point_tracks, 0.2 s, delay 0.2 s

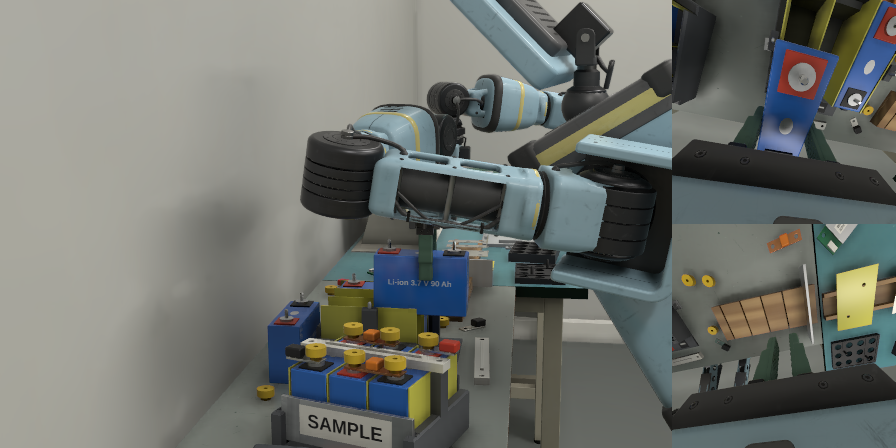R 228 -45 1907, 2 98 18, 20 -18 96, 16. L 145 70 1472, 1 98 19, 19 -19 96, 51. Base. Camera 511, -2 -98 -18
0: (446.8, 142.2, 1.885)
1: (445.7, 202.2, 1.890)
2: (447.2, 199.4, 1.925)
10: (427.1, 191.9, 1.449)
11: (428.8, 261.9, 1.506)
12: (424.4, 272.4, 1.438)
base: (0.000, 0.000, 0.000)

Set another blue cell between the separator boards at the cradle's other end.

0: (447.1, 142.0, 1.885)
1: (445.9, 202.1, 1.889)
2: (447.4, 199.3, 1.924)
10: (427.2, 215.2, 1.458)
11: (428.6, 284.7, 1.510)
12: (424.9, 294.5, 1.451)
